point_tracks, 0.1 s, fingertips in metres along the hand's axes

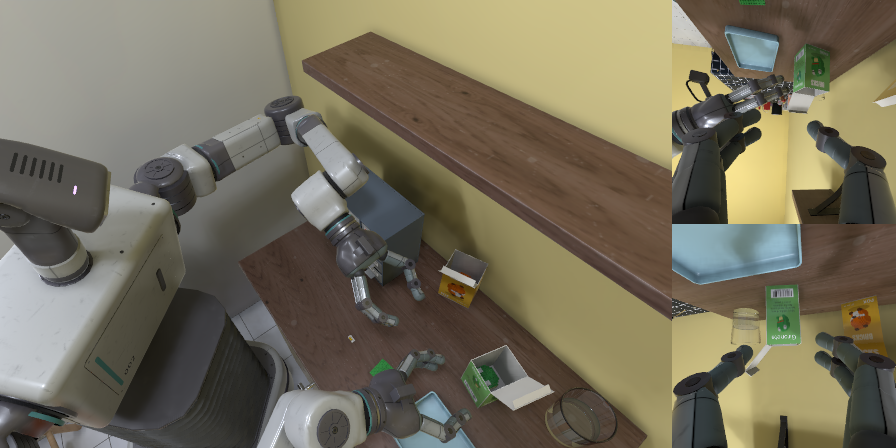R 182 269 590, 86 3 51, -34 -70 63, 69, tips 0 -44 146, 12 42 147, -12 42 147. L 113 138 610, 62 77 -13, 76 -55 36, 50, tips 0 35 146, 12 -33 147, -12 -33 147. Camera 761, -10 -64 -77
0: (388.5, 403.4, 0.529)
1: (461.4, 415.1, 0.562)
2: (432.1, 361.7, 0.618)
3 thumb: (0.000, -0.044, 0.146)
4 index: (0.012, 0.042, 0.147)
5 middle: (-0.012, 0.042, 0.147)
10: (357.2, 248.7, 0.625)
11: (415.6, 291.4, 0.622)
12: (387.0, 317.4, 0.597)
13 thumb: (0.000, 0.035, 0.146)
14 index: (0.012, -0.033, 0.147)
15 middle: (-0.012, -0.033, 0.147)

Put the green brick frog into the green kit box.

done
